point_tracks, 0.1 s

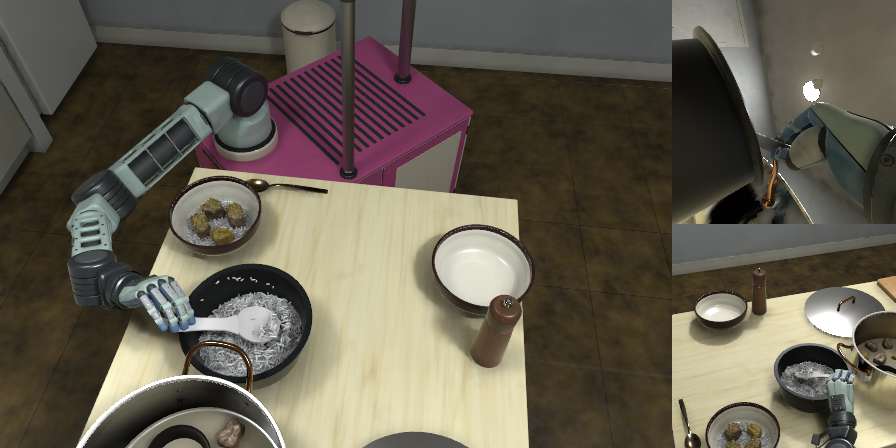R -235 153 884, 66 71 -25, 48 -65 -59, 0, tips 13 33 104, 18 45 105, 4 44 105, -11 42 102, -23 42 92. Camera 913, -2 -61 -79
0: (139.8, 265.5, 0.914)
1: (182.1, 325.0, 0.890)
2: (186.2, 317.9, 0.878)
3: (0.013, 0.033, 0.104)
4: (0.018, 0.045, 0.105)
5: (0.004, 0.044, 0.105)
6: (-0.011, 0.042, 0.102)
7: (-0.023, 0.042, 0.092)

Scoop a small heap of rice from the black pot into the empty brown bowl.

0: (144.4, 264.7, 0.916)
1: (185.5, 325.5, 0.894)
2: (190.4, 318.5, 0.883)
3: (0.015, 0.064, 0.087)
4: (0.016, 0.024, 0.093)
5: (0.004, 0.034, 0.099)
6: (-0.009, 0.036, 0.099)
